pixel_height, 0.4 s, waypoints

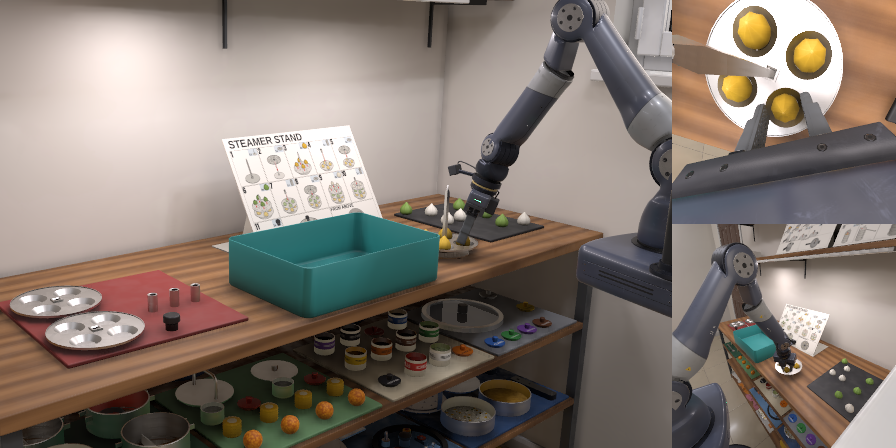R 319 498 1803, -30 95 8, 28 0 96, 41. Base. Camera 543, 1 26 97, 100 -3 0

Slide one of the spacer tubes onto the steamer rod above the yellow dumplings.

R470206121502493507501 B500500500
